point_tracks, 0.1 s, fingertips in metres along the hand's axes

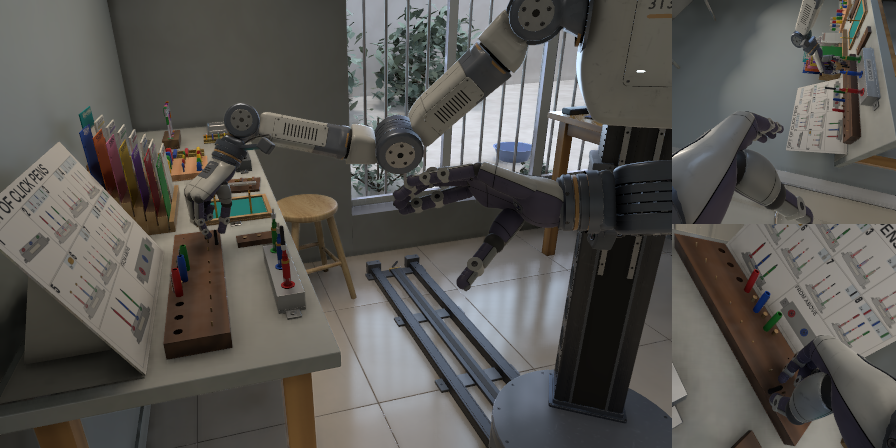R -245 12 1001, 4 92 39, -72 30 -63, 6, tips 15 32 124, 15 62 125, 6 44 74, -10 41 66, -21 39 59. L 114 19 572, -81 58 4, 49 72 -49, 96, tips 15 12 123, 21 -106 124, 4 -106 125, -13 -107 122, -28 -104 102. Base. Camera 453, -4 -92 -39
0: (205.0, 171.9, 0.955)
1: (219.2, 227.0, 1.010)
2: (207.8, 231.0, 0.993)
3 thumb: (0.015, 0.032, 0.124)
4 index: (0.015, 0.062, 0.125)
5 middle: (0.006, 0.044, 0.074)
6 ring: (-0.010, 0.041, 0.066)
7 little: (-0.021, 0.039, 0.059)
10: (520.6, 178.4, 0.567)
11: (465.3, 278.2, 0.543)
12: (406.0, 203.9, 0.601)
13 thumb: (0.015, 0.012, 0.123)
14 index: (0.021, -0.106, 0.124)
15 middle: (0.004, -0.106, 0.125)
16 ring: (-0.013, -0.107, 0.122)
17 little: (-0.028, -0.104, 0.102)
base: (0.000, 0.000, 0.000)

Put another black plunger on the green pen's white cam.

0: (205.5, 173.8, 0.956)
1: (219.4, 228.8, 1.011)
2: (208.2, 232.8, 0.995)
3 thumb: (0.015, 0.031, 0.124)
7 little: (-0.021, 0.039, 0.060)
10: (520.7, 178.4, 0.567)
11: (465.4, 278.2, 0.543)
12: (406.1, 203.9, 0.600)
